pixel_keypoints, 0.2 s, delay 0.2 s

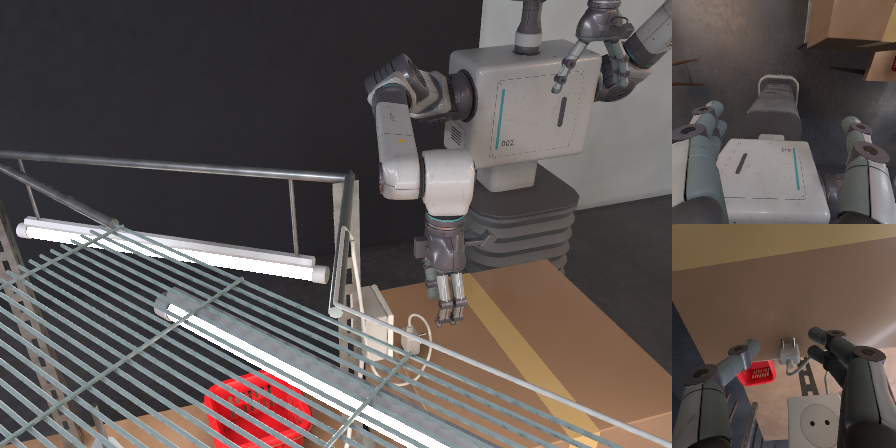R 172 133 987, 4 87 50, 19 49 -85, 53, tips 0 -36 146, 12 35 147, -12 35 147. L 523 -292 1226, 4 87 50, -97 16 -21, 126, tips 0 75 145, 12 -74 147, -12 -74 147. Camera 1816, -3 -87 -50

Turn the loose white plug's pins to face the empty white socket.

R594564520583631519599675516t500500500i500500500m500500500 L762198500720294500781282500
